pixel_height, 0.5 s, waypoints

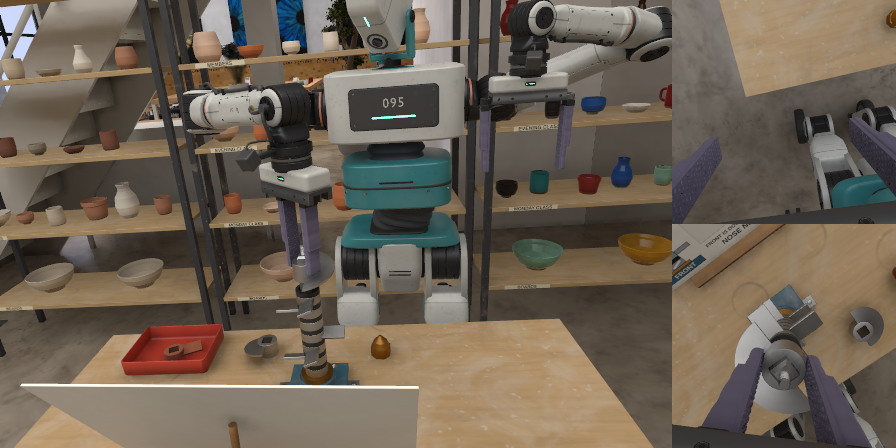R -82 323 686, 0 100 0, -66 0 75, 42. L 347 229 865, 0 100 0, -99 0 14, 128. Base. Camera 587, -3 35 94, 100 8 0

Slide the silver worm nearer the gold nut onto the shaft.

R304272244500500500524 L521162358 B500500500
